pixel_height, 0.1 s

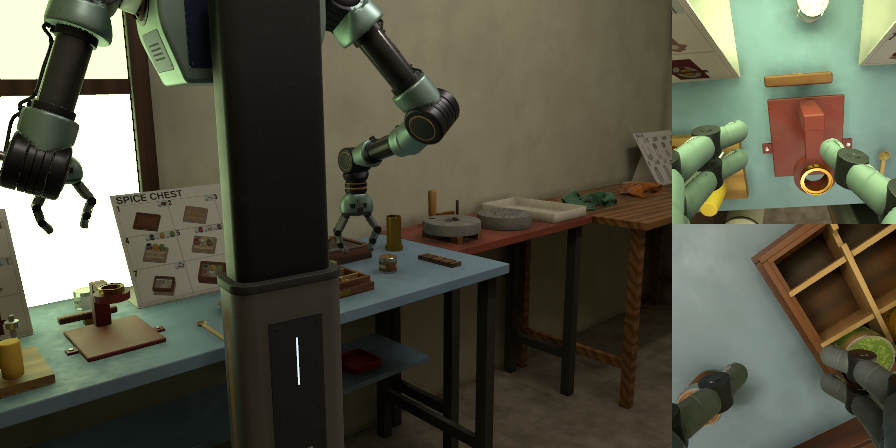R 46 389 1597, 0 100 0, -99 0 -13, 53, tips 0 -36 146, 12 35 147, -12 35 147. L -592 243 1283, 0 100 0, 86 0 51, 53, tips 0 36 146, 12 -34 147, -12 -35 147. Base. Camera 486, -1 20 98, 100 3 0

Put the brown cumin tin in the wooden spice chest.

R373240101500506500501t500500500i500500500m500500500 L065223243500500500501t500500500i500500500m500500500 B500500500
